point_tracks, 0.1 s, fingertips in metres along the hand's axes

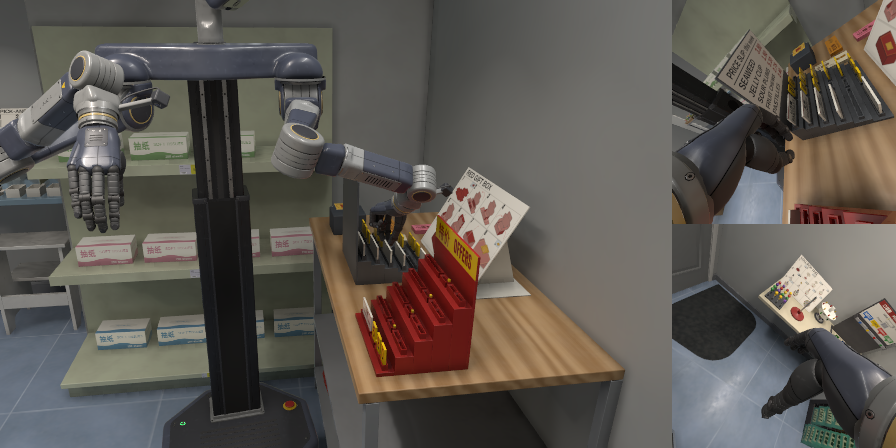R -366 -22 865, 0 94 35, 25 34 -90, 96, tips 15 -12 123, 21 106 124, 4 106 125, -13 107 122, -28 104 102. L 138 37 1375, -9 88 47, 44 46 -77, 12, tips 15 -34 124, 24 -61 126, 6 -60 125, -10 -40 66, -21 -39 60. Base. Camera 700, 1 -94 -35
0: (103.1, 138.0, 0.823)
1: (118.4, 199.3, 0.918)
2: (109.3, 221.8, 0.813)
3 thumb: (0.015, -0.012, 0.123)
4 index: (0.021, 0.106, 0.124)
5 middle: (0.004, 0.106, 0.125)
6 ring: (-0.013, 0.107, 0.122)
7 little: (-0.028, 0.104, 0.102)
10: (394.1, 195.9, 1.319)
11: (390.6, 240.0, 1.363)
12: (384.3, 234.2, 1.388)
13 thumb: (0.015, -0.034, 0.124)
14 index: (0.024, -0.061, 0.126)
15 middle: (0.006, -0.060, 0.125)
16 ring: (-0.010, -0.040, 0.066)
17 little: (-0.021, -0.039, 0.060)
base: (0.000, 0.000, 0.000)

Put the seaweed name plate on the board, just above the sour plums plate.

0: (103.1, 137.8, 0.823)
1: (118.3, 199.2, 0.917)
2: (109.2, 221.6, 0.812)
10: (395.9, 191.4, 1.351)
11: (392.0, 234.7, 1.393)
12: (383.6, 229.6, 1.414)
13 thumb: (0.015, -0.033, 0.124)
